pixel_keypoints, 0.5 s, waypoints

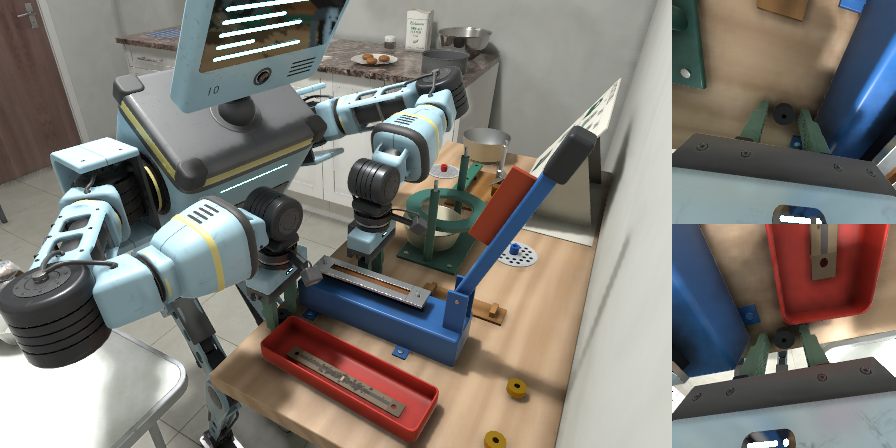R -96 160 820, 0 85 53, -51 46 -73, 43. L 69 103 909, 1 85 53, -51 46 -73, 43. Base. Camera 1434, -1 -85 -53

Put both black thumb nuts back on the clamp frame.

R440551500452622490438643510 L535499500529584509538568492 B500500500
